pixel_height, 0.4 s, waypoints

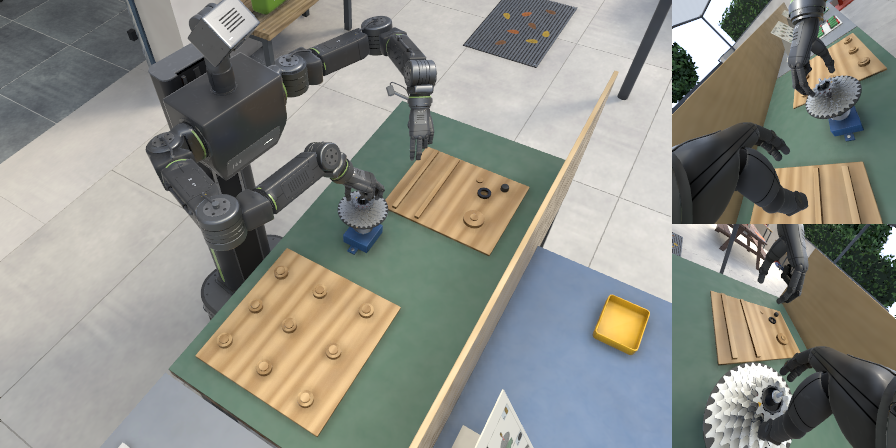R 23 1079 956, 0 100 2, 100 0 10, 60, tips 12 3 105, 20 76 105, 5 76 105, -8 34 55, -18 34 49. L 169 1046 1096, 1 100 0, 1 0 100, 49, tips 13 -9 105, 20 -70 106, 5 -70 105, -9 -34 55, -18 -33 50. Base. Camera 1259, -3 78 63, 100 4 0

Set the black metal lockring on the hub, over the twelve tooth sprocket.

R362194182500500500499t500501500i500500500m500500500r500500500l500500500 L413148213500500500501t500500500i500499500r500500500l500500500
